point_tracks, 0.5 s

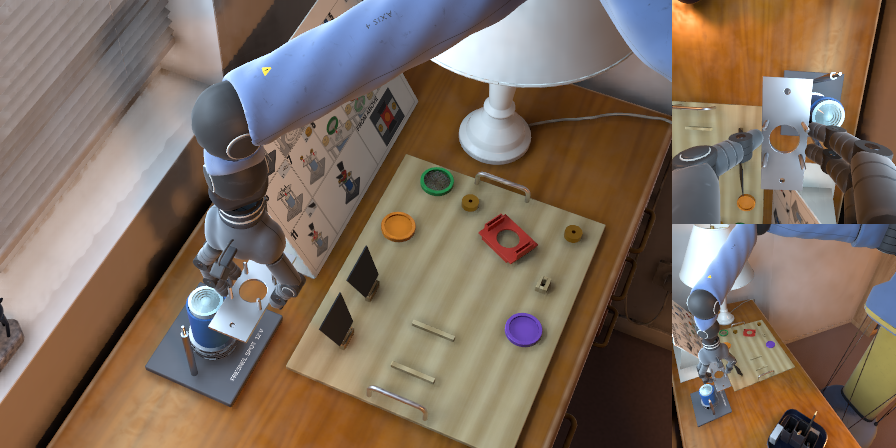R -117 89 1524, 2 59 80, -90 -34 27, 55, tips 0 -39 176, 15 39 178, -15 39 178. Base. Camera 2222, -1 -58 -81
0: (245.0, 236.7, 1.428)
1: (275.6, 295.8, 1.514)
2: (228.9, 276.9, 1.535)
3: (0.000, -0.039, 0.176)
4: (0.015, 0.039, 0.178)
5: (-0.015, 0.039, 0.178)
base: (0.000, 0.000, 0.000)

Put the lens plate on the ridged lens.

0: (192.1, 232.5, 1.428)
1: (220.4, 289.8, 1.517)
2: (183.3, 274.4, 1.533)
3: (0.000, -0.027, 0.174)
4: (0.015, 0.029, 0.177)
5: (-0.015, 0.031, 0.177)
base: (0.000, 0.000, -0.001)
